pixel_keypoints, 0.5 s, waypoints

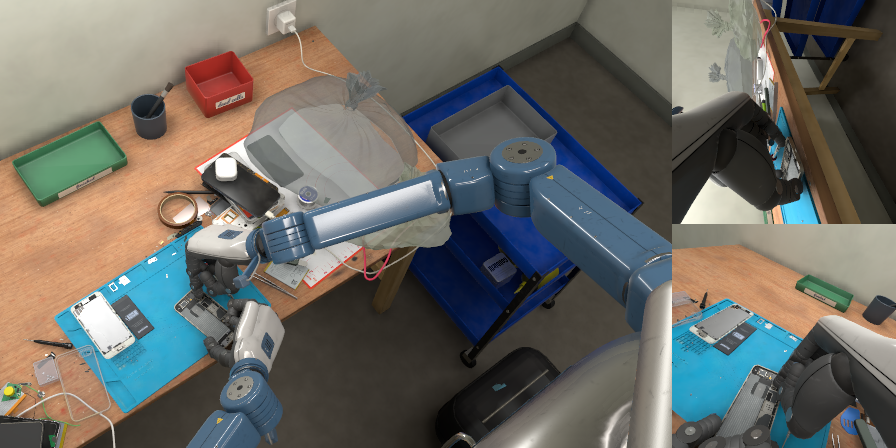R -274 135 1409, -33 70 63, -79 -57 23, 0, tips 29 62 114, 25 68 177, 9 62 106, -14 57 94, -31 55 85. L -216 207 1380, -67 -10 74, -61 64 -47, 38, tips 19 -24 176, 21 -105 178, 9 -62 94, -14 -59 84, -30 -58 76. Camera 1323, 13 -51 -85

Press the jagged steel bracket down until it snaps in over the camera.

R381524497372588497364580497t500500500i500500500m500500500r500499501l500500500 L427674501383666504398643499t502494500i501506499m500500500r499500500l501500500
